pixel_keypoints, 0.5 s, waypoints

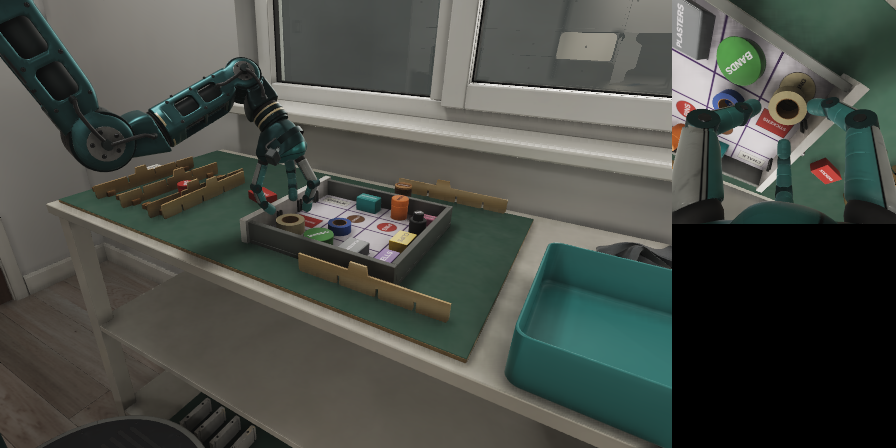R -92 -44 839, 9 90 43, -84 -16 51, 62, tips 0 -39 152, 34 20 152, -34 20 152. Base. Camera 407, 1 -90 -43

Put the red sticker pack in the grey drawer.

R445371498469464499440455496t500502500i498499500m502499500 B500500500
